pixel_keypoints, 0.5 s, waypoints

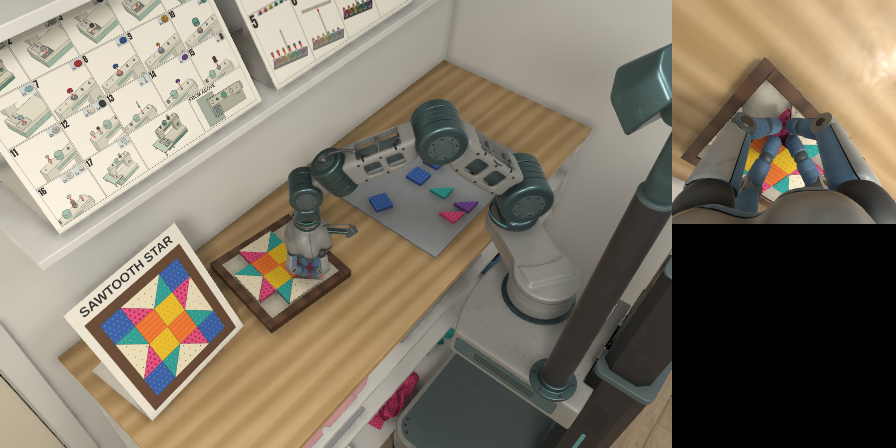R -61 99 1446, 0 65 76, -75 50 -42, 15, tips 0 -18 158, 17 0 158, 0 17 158, -19 0 158. Base. Camera 1229, -1 -65 -76

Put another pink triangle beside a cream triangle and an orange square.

R471518507477562504470569508t500505498i494500497m500494497r506500497 B500500500
